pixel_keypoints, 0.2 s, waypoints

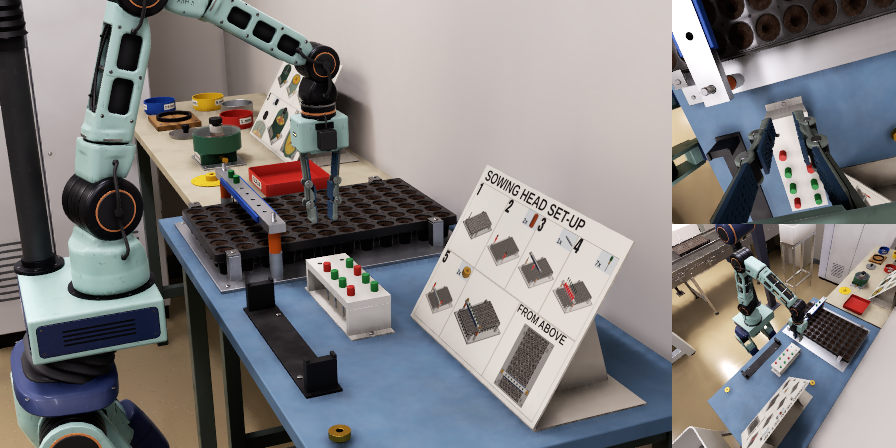R -26 -28 1924, 3 94 34, 93 -15 32, 27. Base. Camera 1656, -4 -94 -34

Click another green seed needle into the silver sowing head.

R498401481488496481512491481 B500500500
